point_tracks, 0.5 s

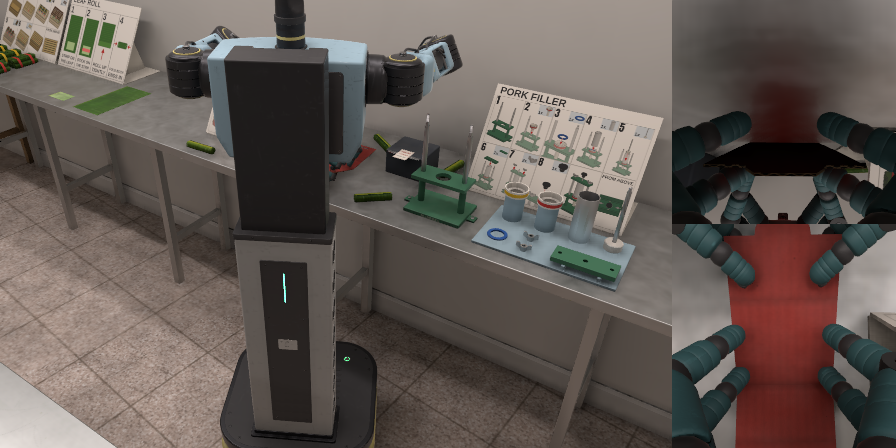R 3 -194 1790, -29 95 11, -83 -30 46, 54, tips 19 -35 131, 19 35 131, -19 35 131, -19 -36 131. L -35 -148 1750, 35 35 87, -84 -30 46, 39, tips 19 28 112, 19 -28 112, -19 -28 112, -19 28 112. Base. Camera 1639, 0 -83 -55
0: (347.7, 117.7, 1.777)
1: (346.5, 160.4, 1.773)
2: (325.5, 154.0, 1.807)
3: (0.019, -0.035, 0.131)
4: (0.019, 0.035, 0.131)
5: (-0.019, 0.035, 0.131)
6: (-0.019, -0.036, 0.131)
10: (306.4, 153.1, 1.646)
11: (314.4, 169.0, 1.764)
12: (331.4, 174.4, 1.737)
13: (0.019, 0.028, 0.112)
14: (0.019, -0.028, 0.112)
15: (-0.019, -0.028, 0.112)
16: (-0.019, 0.028, 0.112)
base: (0.000, 0.000, 0.000)

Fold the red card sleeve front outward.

0: (347.1, 122.4, 1.781)
1: (345.6, 165.0, 1.776)
2: (324.5, 158.4, 1.810)
4: (0.019, 0.036, 0.131)
10: (310.6, 144.6, 1.652)
11: (318.3, 161.0, 1.770)
12: (335.2, 166.2, 1.743)
